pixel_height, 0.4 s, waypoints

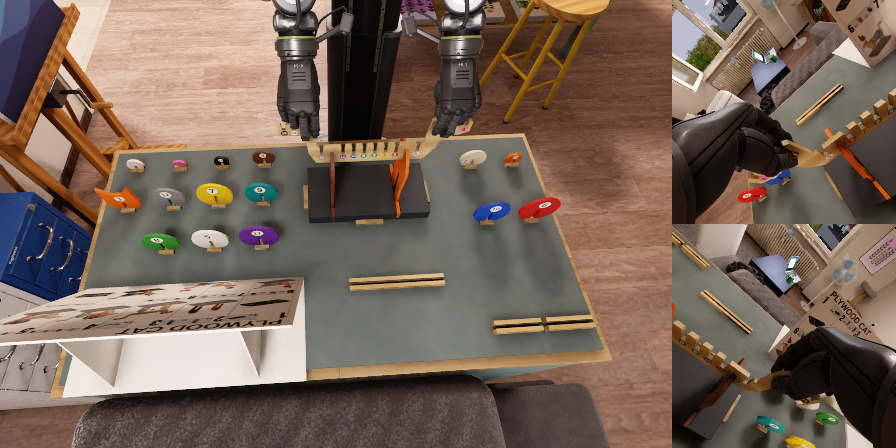R -38 476 428, 0 100 -1, 5 -1 -100, 2, tips 12 32 104, 20 46 106, 4 47 105, -9 36 47, -18 35 43. L 186 482 442, 0 100 0, -6 0 100, 2, tips 12 -31 105, 19 -45 105, 6 -45 105, -9 -36 47, -18 -35 42. Base. Camera 710, 1 89 46, 100 -1 0

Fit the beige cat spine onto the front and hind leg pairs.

R309133222500500500498t502512495i499494498m500495498r501499501l501499501 L436131216499500500499t501489496i499504498m499507496r501501501l501501501 B500500500
